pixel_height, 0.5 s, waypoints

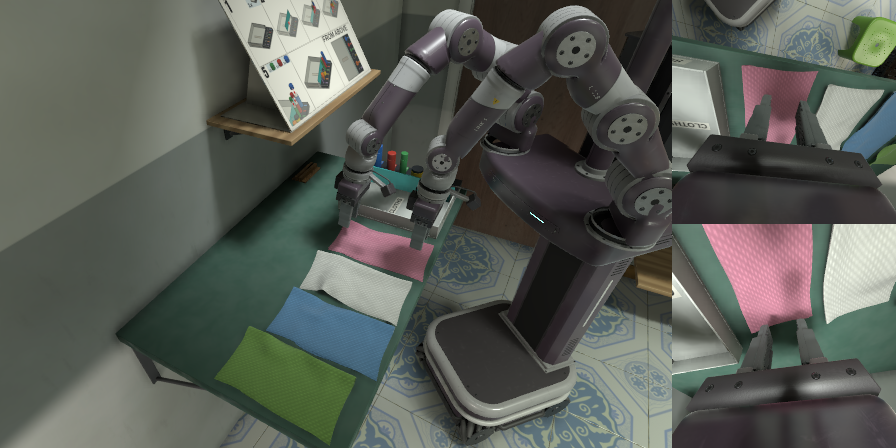R 23 624 784, -15 99 2, -44 -5 -90, 36. L 189 623 698, -10 100 -1, -45 -6 -89, 36. Base. Camera 704, -1 64 77, 100 1 0

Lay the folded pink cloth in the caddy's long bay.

R347216080501501501500 L418238080501500500500 B467474493
